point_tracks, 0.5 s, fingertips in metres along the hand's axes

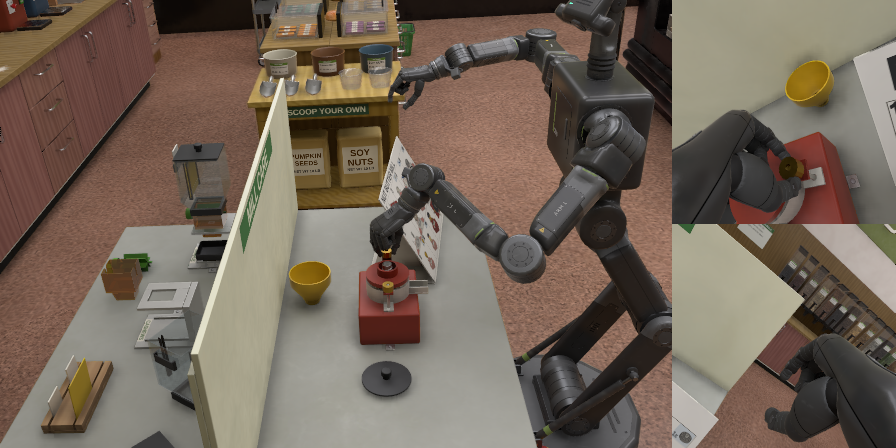R 193 -377 2158, -44 79 43, -90 -36 -26, 22, tips 15 21 124, 15 73 125, 7 43 74, -10 40 66, -22 39 60. L 128 69 1784, 7 86 50, 97 -17 16, 10, tips 16 -29 124, 16 -62 125, 7 -45 63, -10 -43 56, -22 -42 51. Base. Camera 1133, -7 -86 -50
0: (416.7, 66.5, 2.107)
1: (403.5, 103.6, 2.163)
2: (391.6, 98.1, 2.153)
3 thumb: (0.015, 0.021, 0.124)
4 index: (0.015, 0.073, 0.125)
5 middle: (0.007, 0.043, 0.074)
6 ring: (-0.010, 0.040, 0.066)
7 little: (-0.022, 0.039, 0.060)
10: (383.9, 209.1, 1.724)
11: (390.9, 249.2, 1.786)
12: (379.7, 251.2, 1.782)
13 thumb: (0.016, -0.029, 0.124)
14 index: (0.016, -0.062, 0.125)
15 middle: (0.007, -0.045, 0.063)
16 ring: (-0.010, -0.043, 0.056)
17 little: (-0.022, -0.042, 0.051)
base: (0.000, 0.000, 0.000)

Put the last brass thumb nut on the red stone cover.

0: (416.8, 66.4, 2.107)
1: (403.6, 103.6, 2.163)
2: (391.7, 98.0, 2.153)
5 middle: (0.006, 0.043, 0.075)
6 ring: (-0.010, 0.040, 0.065)
7 little: (-0.021, 0.039, 0.060)
10: (383.7, 209.1, 1.725)
11: (389.1, 250.3, 1.783)
12: (381.3, 250.2, 1.786)
13 thumb: (0.018, -0.047, 0.119)
14 index: (0.018, -0.045, 0.119)
16 ring: (-0.011, -0.044, 0.055)
17 little: (-0.021, -0.041, 0.052)
